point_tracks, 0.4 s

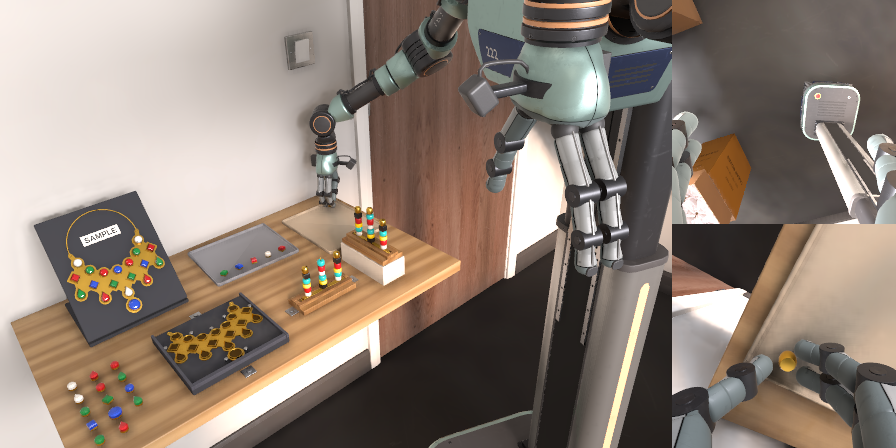R -14 -70 1573, 8 87 49, -34 48 -81, 17, tips 0 -18 145, 12 16 147, -12 17 147. L 180 -11 486, 8 87 49, -29 -45 84, 126, tips 0 75 145, 12 -74 147, -12 -74 147. Base. Camera 739, -8 -87 -49
0: (326.3, 159.3, 1.514)
1: (332.2, 195.5, 1.588)
2: (327.6, 201.3, 1.558)
3: (0.000, -0.018, 0.145)
4: (0.012, 0.016, 0.147)
5: (-0.012, 0.017, 0.147)
10: (556.9, 73.4, 0.427)
11: (495.8, 178.0, 0.548)
12: (598.1, 251.3, 0.425)
13: (0.000, 0.075, 0.145)
14: (0.012, -0.074, 0.147)
15: (-0.012, -0.074, 0.147)
base: (0.000, 0.000, 0.000)

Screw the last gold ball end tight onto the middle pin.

0: (326.6, 160.6, 1.516)
1: (332.1, 197.1, 1.587)
2: (328.2, 202.1, 1.562)
3: (0.000, -0.014, 0.145)
4: (0.012, 0.011, 0.147)
5: (-0.012, 0.013, 0.147)
10: (557.2, 73.3, 0.427)
11: (496.0, 177.9, 0.548)
12: (598.3, 251.3, 0.425)
